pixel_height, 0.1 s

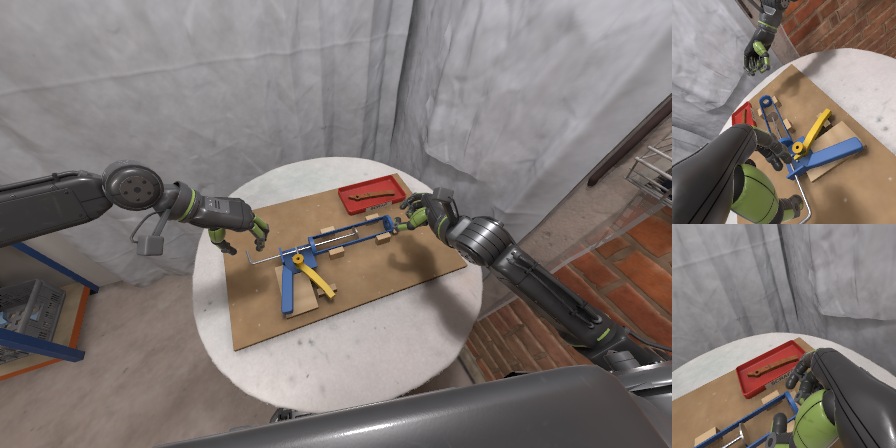R 148 477 400, -68 67 31, 42 1 91, 18, tips 17 24 106, 17 70 108, 6 44 74, -10 40 66, -22 39 59. L -191 454 292, 0 100 0, -95 0 -31, 37, tips 15 -21 124, 24 -73 126, 6 -73 126, -10 -40 66, -21 -39 59. Base. Head -9 52. Camera 626, 0 79 61, 100 0 0

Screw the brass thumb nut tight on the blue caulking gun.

done
